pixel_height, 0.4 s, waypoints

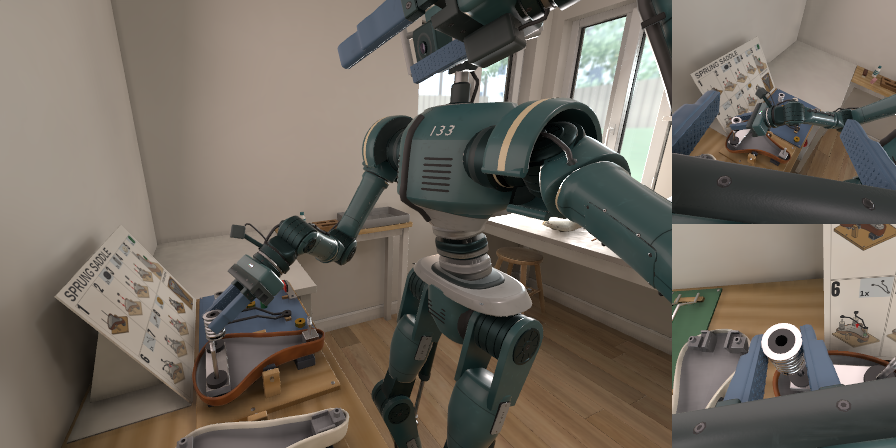R -216 302 473, -65 54 -52, -61 4 80, 30. L 59 -68 357, -67 32 67, 71 2 70, 110. Base. Camera 480, -1 28 96, 100 2 0

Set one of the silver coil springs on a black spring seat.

R209327164499500500490 L391061549
